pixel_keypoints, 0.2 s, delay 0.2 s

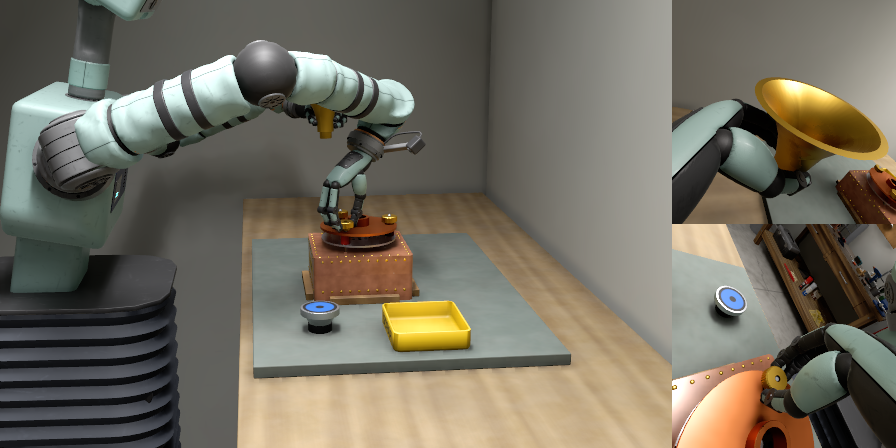R 15 -3 1553, 2 97 25, -81 16 -56, 19, tips 13 24 104, 20 57 105, 5 54 105. L -21 -211 1980, 9 53 -84, -100 3 -8, 28, tips 13 -18 105, 20 -59 106, 5 -59 105. Base. Camera 1363, -1 -97 -25

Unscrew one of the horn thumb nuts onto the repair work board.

R508387499508493500508498499t503517494i498490497m500494498 L484310500481347500497346499t501487498i498508498m501506499 B500500500
